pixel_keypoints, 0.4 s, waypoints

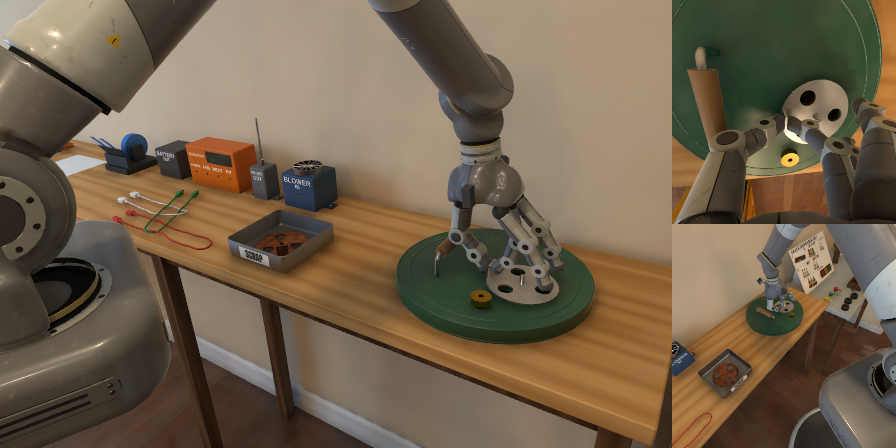R 254 60 828, 19 91 37, 78 9 -62, 0, tips 0 -10 175, 30 94 176, 0 10 177, -30 95 176. Camera 1379, -8 -89 -44

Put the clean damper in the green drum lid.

R645457503t500527484i500500500m500459473r500500500
